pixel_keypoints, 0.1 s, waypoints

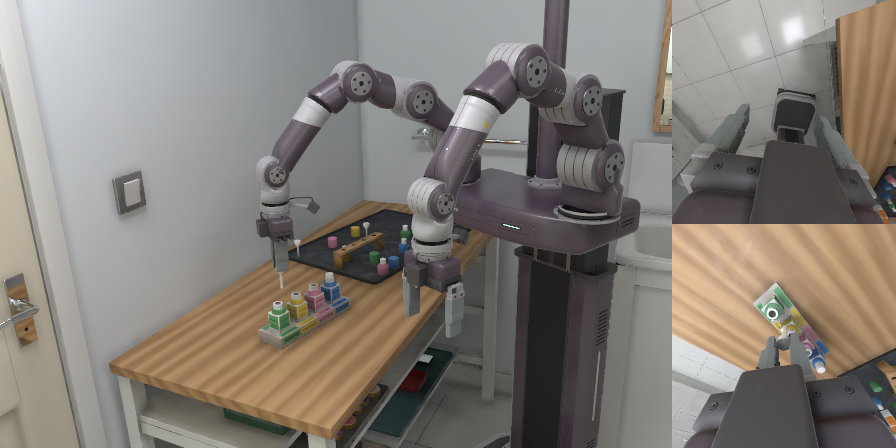R -131 94 1472, 5 94 33, -36 -29 89, 19. L 173 169 1120, 5 94 32, -58 -23 78, 94. Base. Camera 742, -5 -94 -32

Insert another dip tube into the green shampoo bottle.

R436500486441576488438569484 L594545501 B500500500
